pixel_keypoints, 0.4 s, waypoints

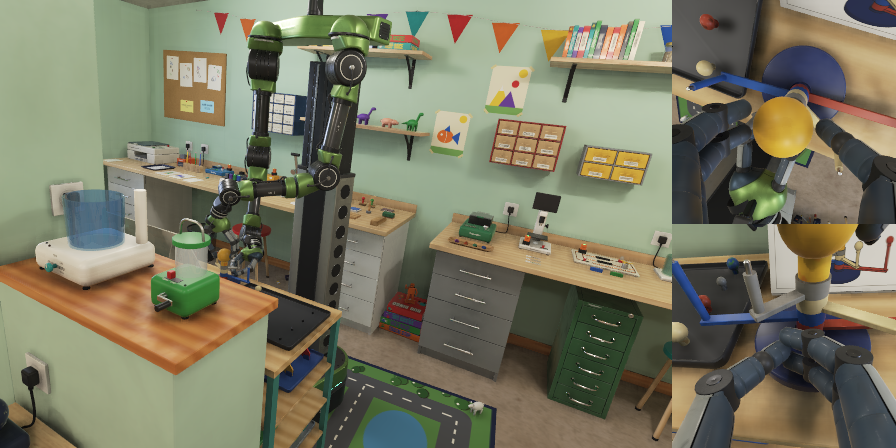R -376 186 1499, -35 57 -74, -94 -20 28, 0, tips 0 -3 144, 12 5 146, -12 5 146. L -409 110 1444, 13 96 23, -95 6 30, 54, tips 0 36 145, 12 -35 147, -12 -35 147. Base. Camera 1443, 11 -95 -29

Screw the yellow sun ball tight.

R416543501404574500397571502t500501500i500499500m500499500 L382496499377545498399542502t500500500i500500500m500500500 B500500500
